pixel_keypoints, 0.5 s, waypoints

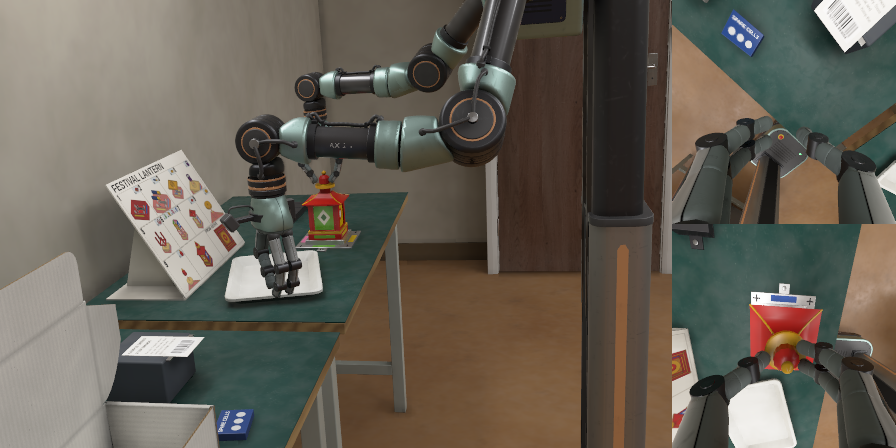R -34 -124 2025, 12 96 26, 99 -9 -11, 29, tips 0 -24 145, 12 22 147, -12 23 147. L -95 95 1249, 7 96 26, -51 -19 84, 26, tips 0 22 146, 12 -20 147, -12 -20 146. Base. Camera 583, -7 -96 -26

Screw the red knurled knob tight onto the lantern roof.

R482362496480432486491425511t500499500i500502500m500500500 L433479500433580502448593498t500500500i500500500m500500500 B500500500
